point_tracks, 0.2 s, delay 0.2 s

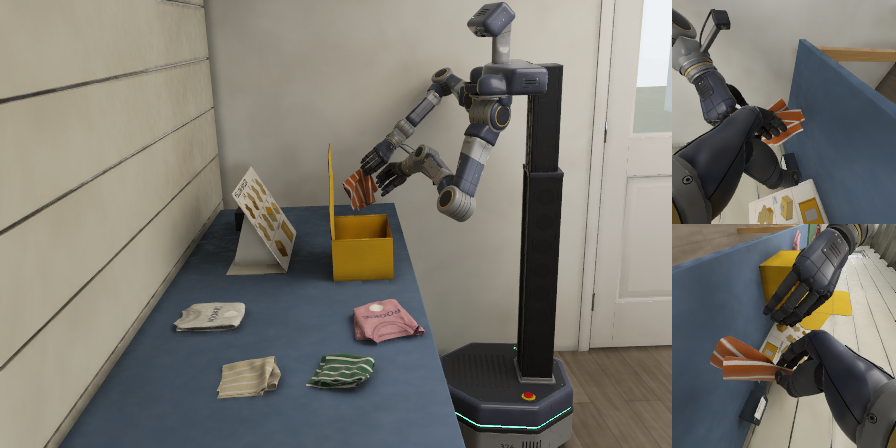R 120 -201 2494, -75 62 20, -2 28 -96, 2, tips 16 42 123, 21 58 125, 4 60 124, -13 55 121, -27 57 109. L 176 -125 2388, -71 66 24, -1 33 -94, 66, tips 15 -6 124, 21 -87 126, 4 -87 125, -12 -88 121, -27 -89 109. Base. Camera 728, -4 -96 -29
0: (390.4, 150.5, 2.470)
1: (366.2, 170.1, 2.504)
2: (366.4, 171.3, 2.483)
3: (0.016, 0.042, 0.123)
4: (0.021, 0.058, 0.125)
5: (0.004, 0.060, 0.124)
6: (-0.013, 0.055, 0.121)
7: (-0.027, 0.057, 0.109)
10: (406.9, 166.9, 2.359)
11: (383.5, 192.5, 2.348)
12: (382.2, 185.9, 2.429)
13: (0.015, -0.006, 0.124)
14: (0.021, -0.087, 0.126)
15: (0.004, -0.087, 0.125)
16: (-0.012, -0.088, 0.121)
17: (-0.027, -0.089, 0.109)
base: (0.000, 0.000, 0.000)

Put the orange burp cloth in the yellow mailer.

0: (389.1, 147.9, 2.461)
1: (364.7, 167.6, 2.495)
2: (364.9, 168.6, 2.476)
3: (0.016, 0.049, 0.120)
4: (0.021, 0.052, 0.123)
5: (0.004, 0.058, 0.124)
10: (416.6, 175.5, 2.399)
11: (389.2, 195.1, 2.376)
12: (387.7, 188.3, 2.465)
13: (0.015, -0.003, 0.124)
14: (0.021, -0.091, 0.126)
15: (0.004, -0.090, 0.125)
16: (-0.012, -0.092, 0.121)
17: (-0.028, -0.094, 0.107)
